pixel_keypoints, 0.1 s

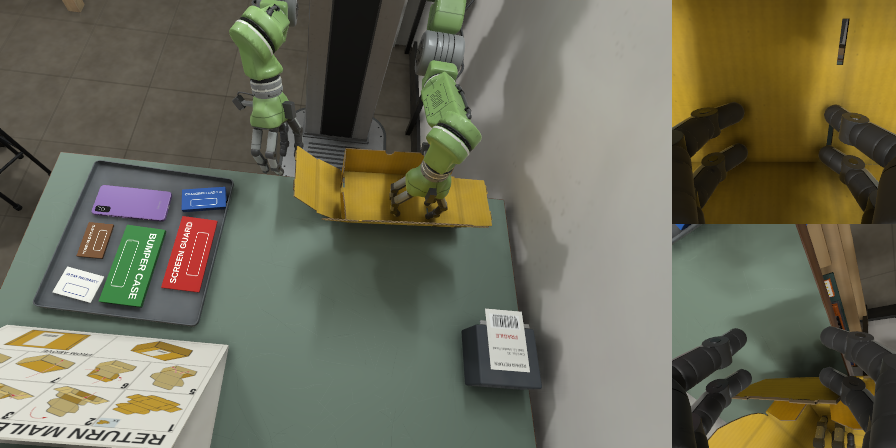R -120 -141 839, 8 77 63, 42 -60 68, 56, tips 19 -36 147, 18 36 146, -18 37 146, -18 -36 146. L 183 -40 907, -11 45 88, 99 8 8, 61, tips 18 38 147, 18 -39 147, -18 -38 146, -18 38 146. Base. Camera 808, 10 -41 -91

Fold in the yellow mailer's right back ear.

R435325482440417493462385486t500500500i500499500m500497500r500500500 L590433514592477512557473512t500502501i500496502m500500500r500500500 B500500500
